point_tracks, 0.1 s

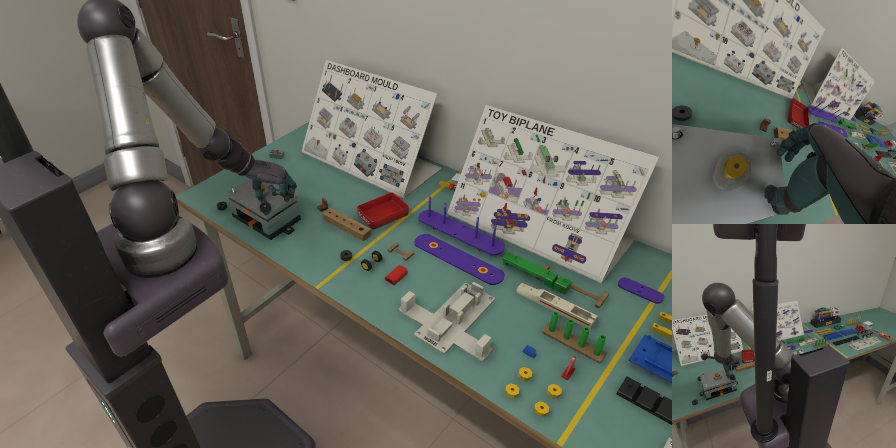R -157 -69 1438, 12 76 63, 95 -27 14, 43, tips 18 14 125, 24 73 126, 6 73 125, -10 40 66, -22 40 59. Base. Camera 941, -8 -77 -63
0: (266.0, 158.5, 1.362)
1: (263.5, 200.0, 1.433)
2: (286.8, 193.7, 1.442)
3: (0.018, 0.014, 0.125)
4: (0.024, 0.073, 0.126)
5: (0.006, 0.073, 0.125)
6: (-0.010, 0.040, 0.066)
7: (-0.022, 0.040, 0.059)
base: (0.000, 0.000, 0.000)

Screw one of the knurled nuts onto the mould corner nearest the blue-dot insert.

0: (268.4, 156.7, 1.365)
1: (267.0, 197.9, 1.437)
2: (288.0, 192.2, 1.445)
3: (0.017, 0.021, 0.125)
7: (-0.021, 0.039, 0.058)
